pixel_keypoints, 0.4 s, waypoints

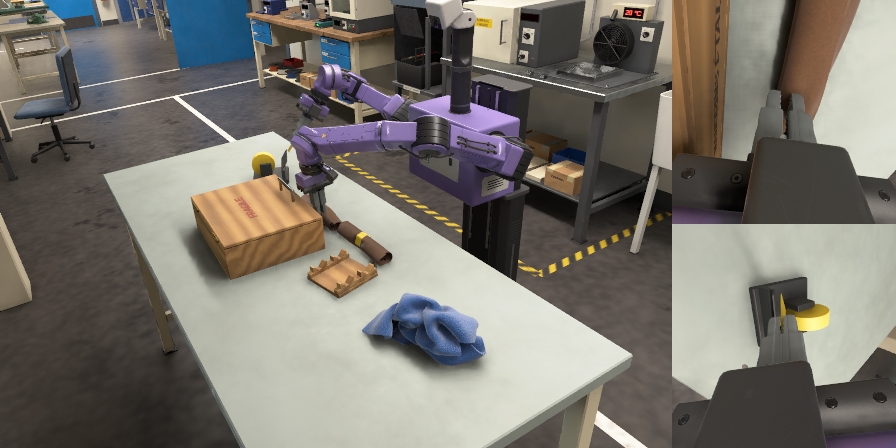R -125 -298 1775, -51 82 25, -82 -38 -43, 1. L -48 -46 1578, 15 84 52, 85 -37 37, 8. Base. Camera 1644, -8 -87 -48

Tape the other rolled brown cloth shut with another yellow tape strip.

R497337477476383465473380467 L476422501488473502478480500 B500500500
